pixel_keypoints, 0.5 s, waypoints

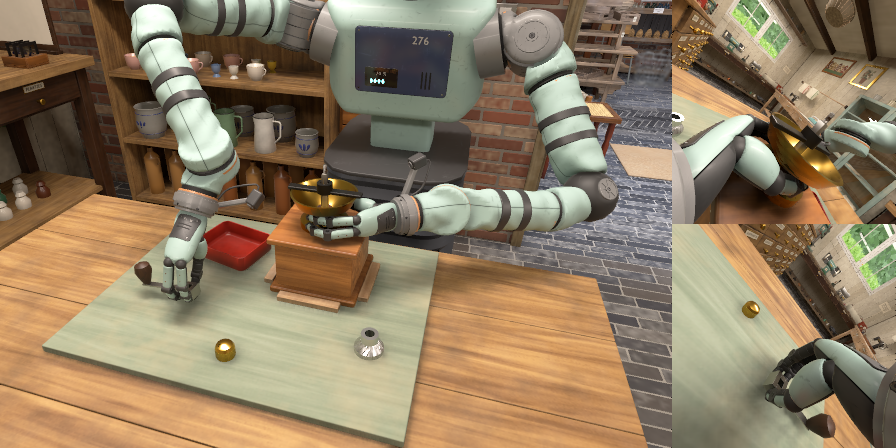R -223 98 709, -10 85 51, -30 46 -83, 16, tips 13 23 104, 20 52 105, 5 52 105. L -22 -20 728, -93 -17 31, 36 -47 81, 49, tips 12 -10 104, 16 -69 105, 3 -74 105. Base. Camera 488, 2 -86 -51

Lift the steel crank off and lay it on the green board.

R350506513359600503351613520t503523492i498487496m500489495 L560498500491468492478491509t501490499i502505500m498506499 B500500500
